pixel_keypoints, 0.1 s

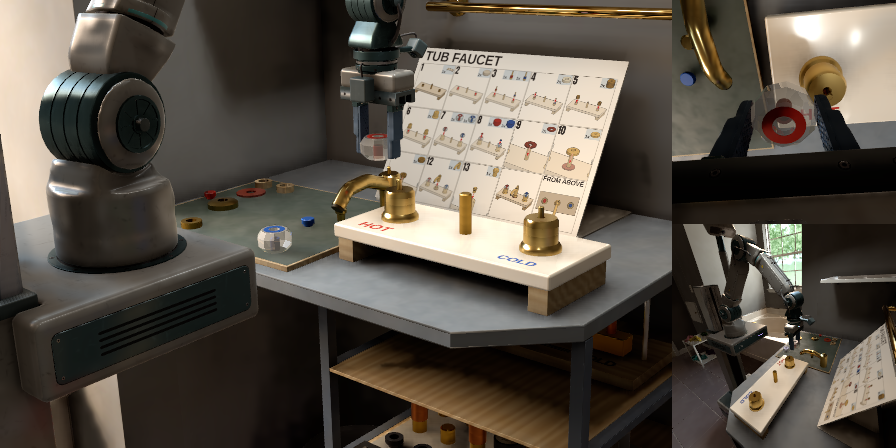R 65 -118 1489, 3 95 30, 73 18 -66, 53. Base. Camera 496, -4 -95 -30

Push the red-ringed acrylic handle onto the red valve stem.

R545272498532384496562392500 B500500500
